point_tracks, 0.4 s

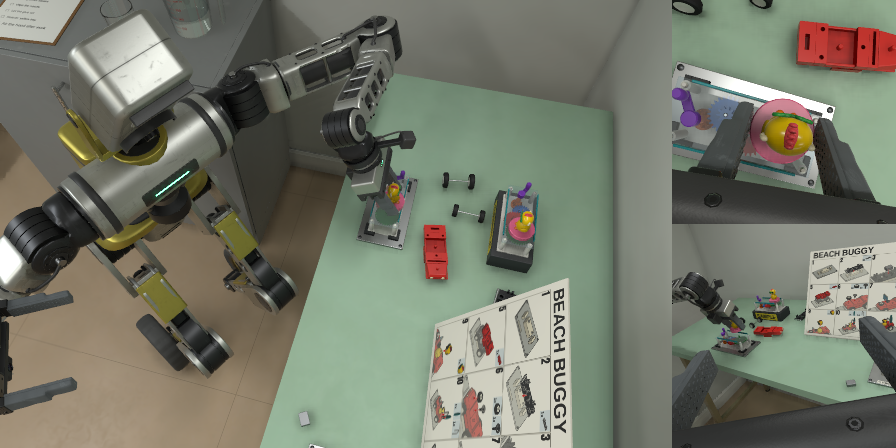R -344 146 676, 95 -22 20, 30 79 -53, 110. L 112 -51 1050, 48 53 70, -19 84 -51, 47. Base. Camera 961, -1 -52 -85
0: (-42.8, 365.4, 0.652)
1: (60.6, 294.6, 0.711)
2: (63.2, 388.5, 0.642)
10: (365.6, 159.3, 0.966)
11: (389.9, 211.4, 1.033)
12: (394.7, 183.3, 1.067)
base: (0.000, 0.000, 0.000)

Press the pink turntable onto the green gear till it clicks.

0: (-42.7, 365.4, 0.652)
1: (60.6, 294.6, 0.711)
2: (63.3, 388.5, 0.642)
10: (362.3, 166.0, 0.978)
11: (386.7, 214.9, 1.048)
12: (390.7, 191.2, 1.077)
